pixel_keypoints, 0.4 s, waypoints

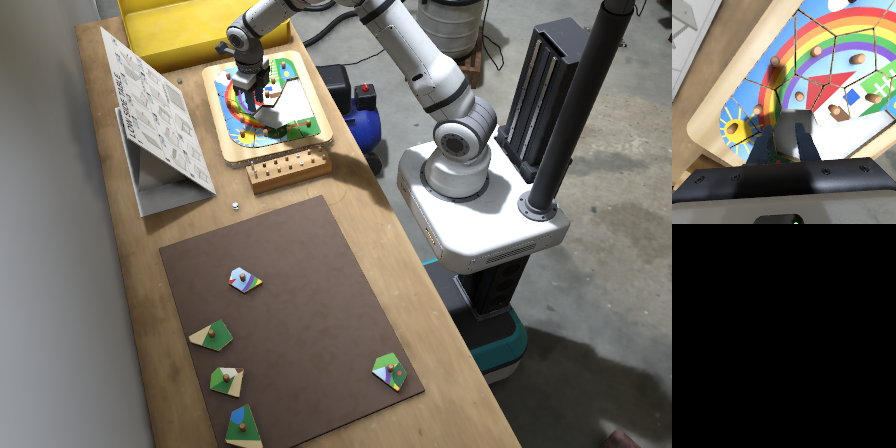R -216 -327 1665, 1 59 80, 44 -72 53, 30. Base. Camera 2078, -1 -60 -80

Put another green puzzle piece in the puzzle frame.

R391325442396387445401367447 B500500500
